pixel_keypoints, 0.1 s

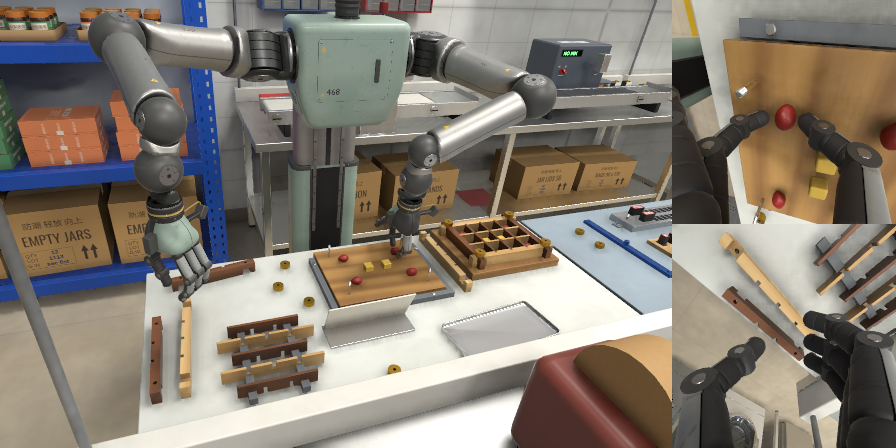R -299 112 857, -4 86 50, 93 22 -30, 36, tips 0 -27 145, 23 26 147, 0 26 147, -23 26 147. L 164 63 1229, -11 73 68, 27 68 -69, 27, tips 0 23 144, 23 -94 136, 0 -22 147, -23 -93 137. Base. Camera 713, 4 -86 -50

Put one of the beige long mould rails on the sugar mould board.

R333519515333596509356602518t500502500i500498499m500498499r500498499 L571474493565535490558514495t500501500i500495496m500500500r500495496 B500500500
